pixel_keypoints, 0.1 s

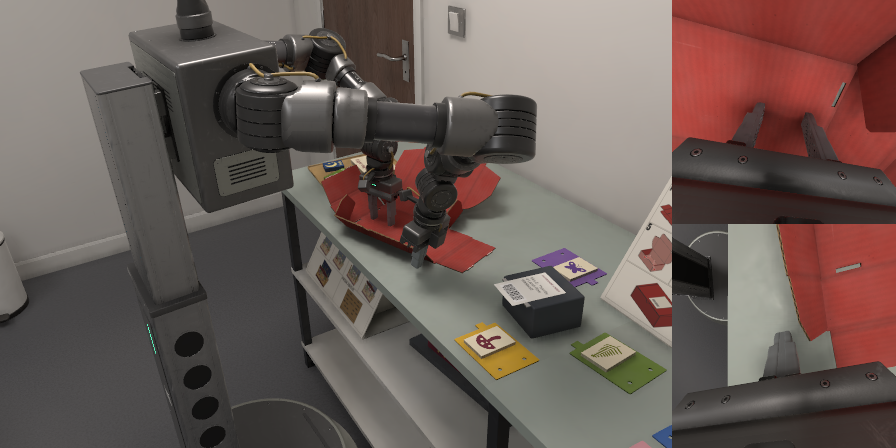R 185 85 1409, -10 77 64, 71 -39 59, 0. L 124 -17 1648, 9 87 49, -70 -29 65, 50. Base. Camera 809, -8 -87 -48

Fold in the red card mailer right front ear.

R596482508582546506588539509 L543431502535486503556499500
